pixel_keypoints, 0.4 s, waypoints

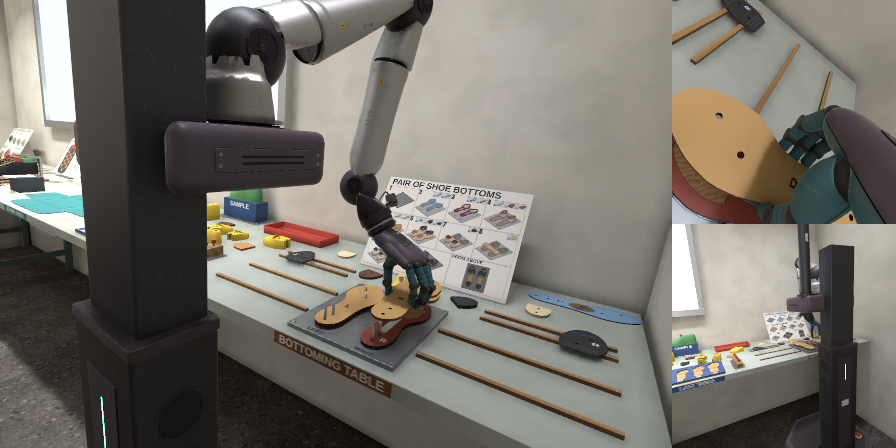R 140 142 758, -4 97 26, 84 17 -52, 52, tips 15 12 124, 21 80 125, 3 77 125, -12 78 121, -28 75 109. Base. Camera 378, 7 -97 -23

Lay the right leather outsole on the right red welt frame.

R567521514549598509575610520t500514498i500493500m500495499r500498500l500500500
